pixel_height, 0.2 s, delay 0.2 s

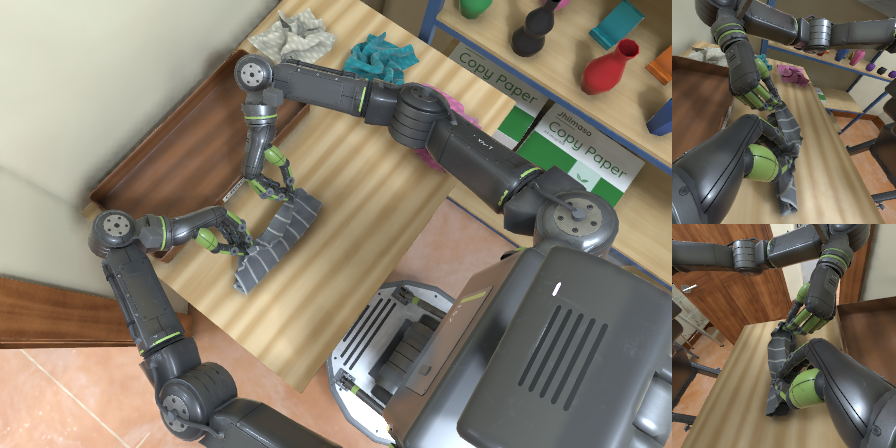R -85 839 282, 60 63 -49, -71 14 -69, 0, tips 15 42 122, 20 55 125, 4 54 124, -13 51 122, -27 53 110. L -166 839 169, 65 62 -44, -48 -12 -87, 0, tips 16 -45 122, 21 -58 125, 4 -55 124, -13 -51 122, -28 -53 110. Base. Camera 933, 1 97 25, 100 -1 0

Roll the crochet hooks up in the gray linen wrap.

R288189093500500499500t501507497i500494498m500499499r500501500l500500500 L241250092t500493498i499508497m500502499r500500500l500500500 B500500500
